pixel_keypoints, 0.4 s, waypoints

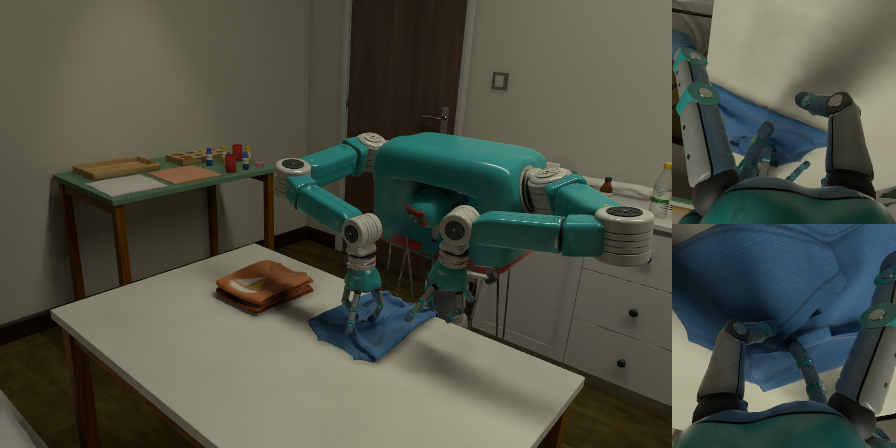R 64 217 1271, 3 95 30, 93 9 -36, 22, tips 0 -18 123, 96 0 109, 0 18 123, -95 0 110. L 230 193 1180, -10 89 43, 55 42 -73, 36, tips 0 24 123, 92 0 112, 0 -25 123, -96 0 109. Base. Camera 655, 3 -94 -33

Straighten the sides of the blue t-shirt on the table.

R525572503519640502532643504t500500500i500500500m500500500r498500498 L614559500611639502595620498t500501500i504500496m500499500r500500500 B500500500
